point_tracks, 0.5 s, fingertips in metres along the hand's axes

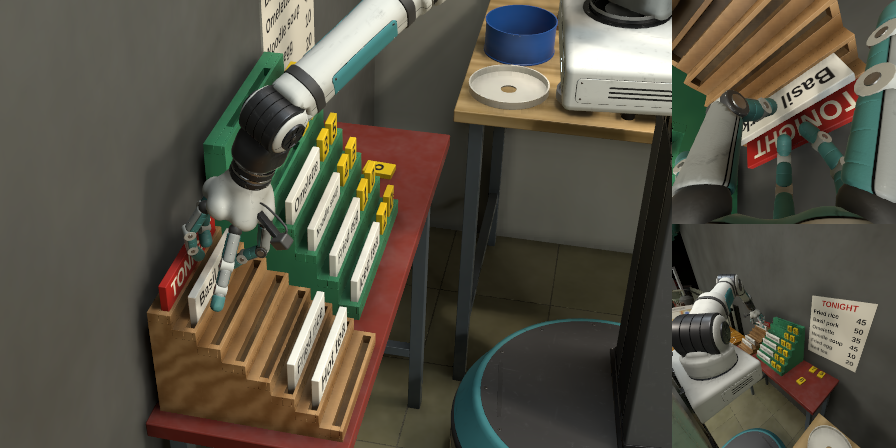R -171 40 1615, -35 70 62, -90 -43 -3, 36, tips 0 -26 147, 111 -36 131, 15 21 147, -15 21 147, -112 -37 129. Base. Camera 1191, -1 -82 -58
0: (241.7, 190.8, 1.541)
1: (234.1, 259.0, 1.616)
2: (199.0, 242.4, 1.614)
3 thumb: (0.000, -0.026, 0.147)
4 index: (0.111, -0.036, 0.131)
5 middle: (0.015, 0.021, 0.147)
6 ring: (-0.015, 0.021, 0.147)
7 little: (-0.112, -0.037, 0.129)
base: (0.000, 0.000, 0.000)

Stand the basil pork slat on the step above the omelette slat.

0: (238.2, 196.5, 1.546)
1: (229.4, 263.7, 1.620)
2: (197.7, 248.8, 1.619)
3 thumb: (0.000, -0.022, 0.147)
4 index: (0.113, -0.037, 0.129)
5 middle: (0.012, 0.018, 0.147)
6 ring: (-0.013, 0.018, 0.147)
7 little: (-0.112, -0.036, 0.130)
